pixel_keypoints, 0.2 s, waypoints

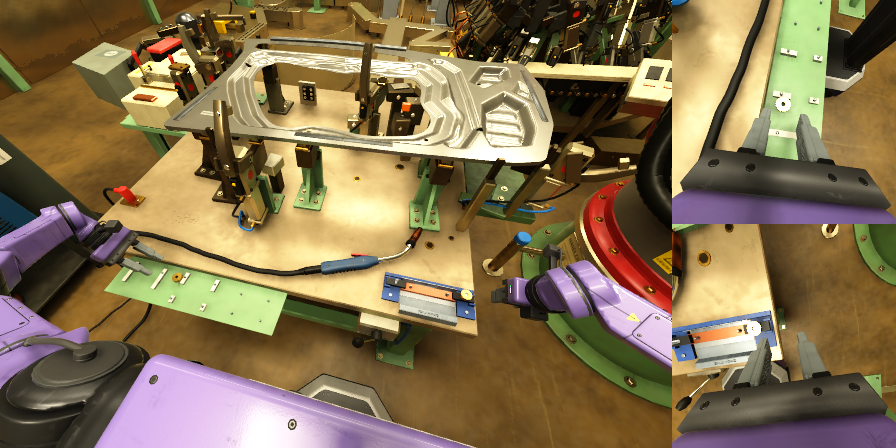R 400 176 603, 7 35 94, 97 18 -14, 38. L -520 114 728, 60 59 54, -24 78 -58, 38. Base. Head 14 53. Camera 705, 0 -60 -80

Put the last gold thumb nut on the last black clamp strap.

L271524500310572500323546500 B500500500
